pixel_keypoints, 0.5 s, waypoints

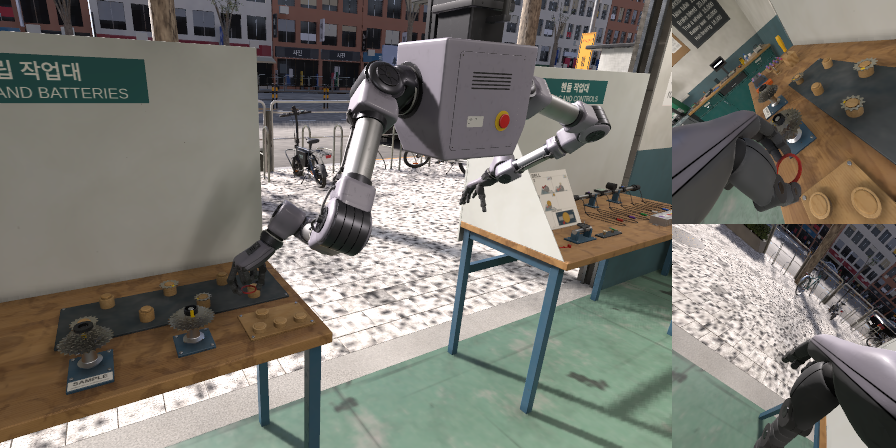R 566 -77 1683, -3 94 33, -48 -30 83, 96, tips 15 -12 123, 26 105 124, 5 106 125, -16 106 122, -40 102 103. L -238 172 1109, -5 95 32, 91 -9 41, 37, tips 15 -20 124, 23 -72 125, 5 -72 125, -12 -42 56, -28 -40 51. Base. Camera 666, 3 -94 -33

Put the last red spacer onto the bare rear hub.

R639428500646477500625466500 L372539465381598468367605462t501491499i500504499m500505499r500500500l500500500
